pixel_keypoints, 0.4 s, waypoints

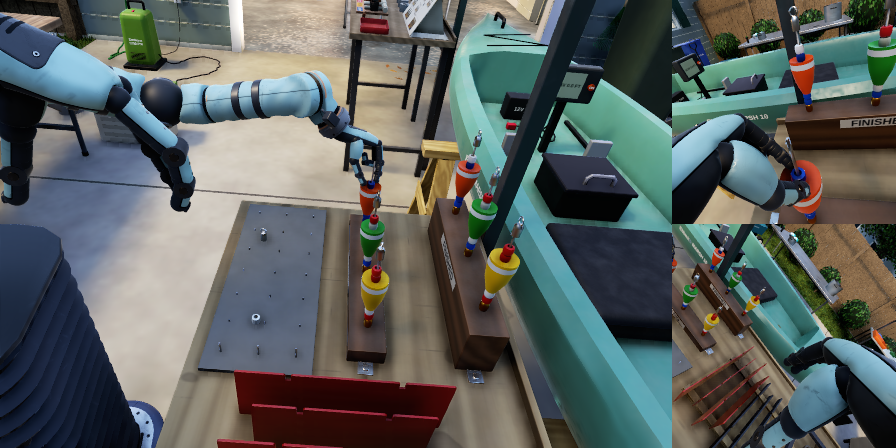R -153 -22 280, -8 77 63, 99 -3 16, 81, tips 13 -10 103, 18 89 104, 3 90 105. L 69 -90 856, 17 96 22, -88 25 -41, 11, tips 14 -21 105, 14 -50 106, 5 -38 53. Base. Camera 616, 7 -77 -63

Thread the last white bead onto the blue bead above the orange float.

R196139500 L462386425464487423485478431t499506500i499485499m500501509 B500500500
